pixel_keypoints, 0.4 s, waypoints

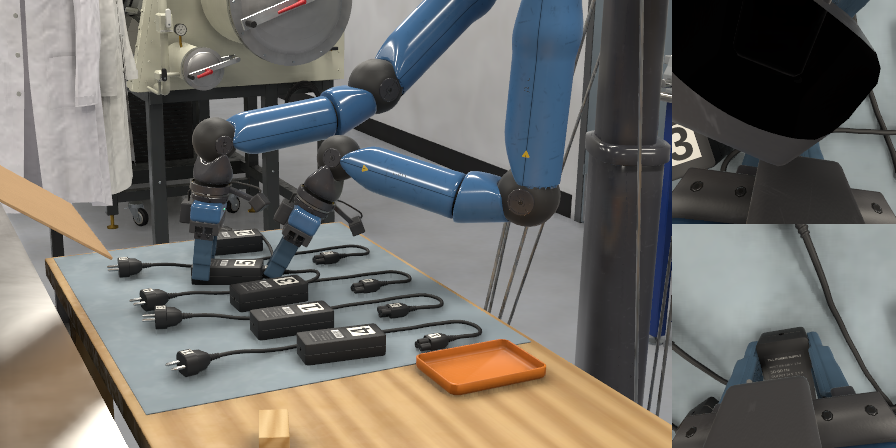R -227 74 1779, -12 95 28, 2 -28 96, 49. L -104 76 1776, -49 83 25, 3 -27 96, 24. Base. Camera 1445, 0 -96 -28

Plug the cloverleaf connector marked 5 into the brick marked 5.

R374464500364575496371552505 L471478500440558504437574497 B500500500
